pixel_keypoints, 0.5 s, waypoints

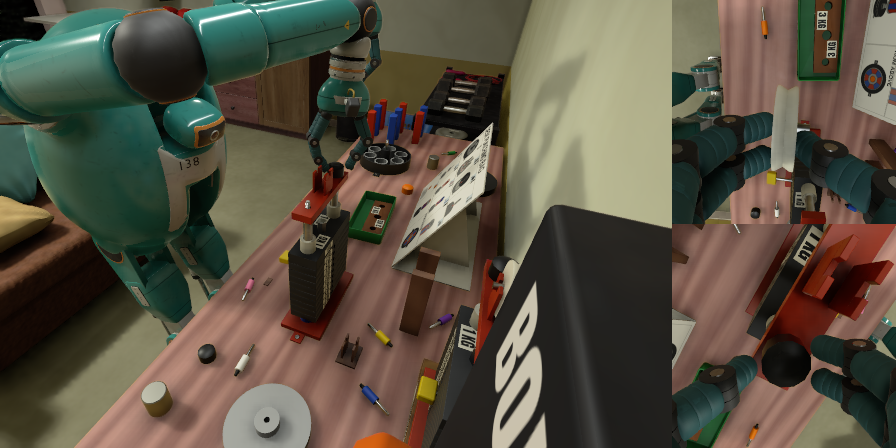R 2 -117 669, -10 85 51, -97 2 -24, 32, tips 0 -25 145, 12 24 147, -12 24 146. L 40 -320 787, -8 79 61, 92 29 -26, 9, tips 0 13 145, 12 -13 146, -12 -13 146. Base. Camera 623, 4 -80 -60

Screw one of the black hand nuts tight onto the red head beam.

R506309505510407509488409499t500502500i500498500m500498500 L524187500521282501513279498t500485494i500513495m500511496 B500500500
